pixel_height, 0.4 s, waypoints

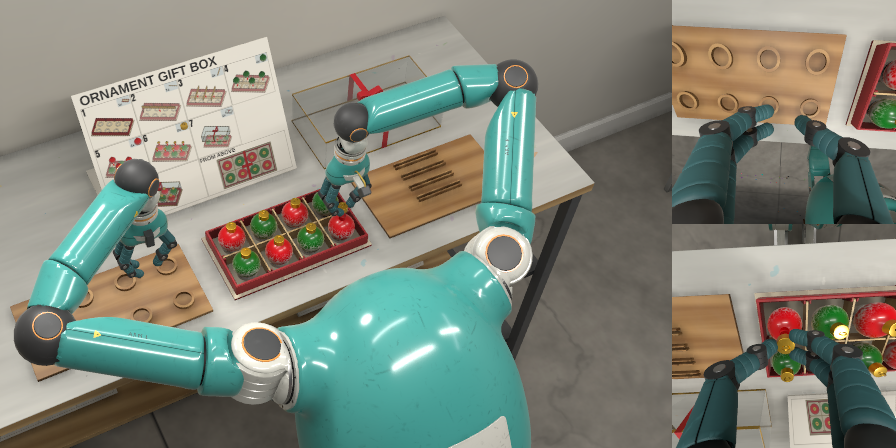R 90 1436 1180, -1 100 0, -88 -2 -47, 12, tips 0 -15 145, 12 14 146, -12 13 146. L -280 1410 1001, -4 100 -1, 88 4 47, 23, tips 0 21 145, 12 -19 146, -12 -19 147. Base. Camera 1543, 4 79 62, 100 -5 0

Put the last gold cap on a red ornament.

R343208091500500500488t500509496i500494498m500494498 L146262132t500500500i500500500m500500500 B500500500
